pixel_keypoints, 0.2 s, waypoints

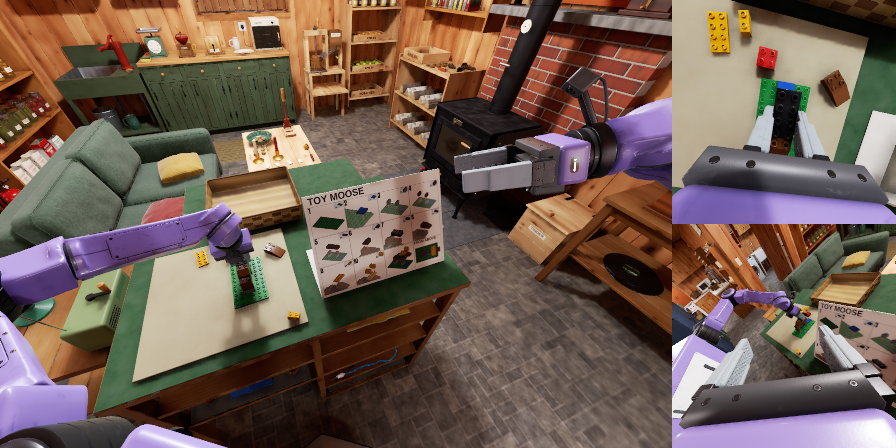R 197 -79 378, -92 10 37, 30 -42 86, 94. L -275 98 724, -11 47 87, 93 -26 26, 31. Base. Camera 1522, 0 -71 -70

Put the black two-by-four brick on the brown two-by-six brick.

R729396499 L395525501412548499398553503 B500500500
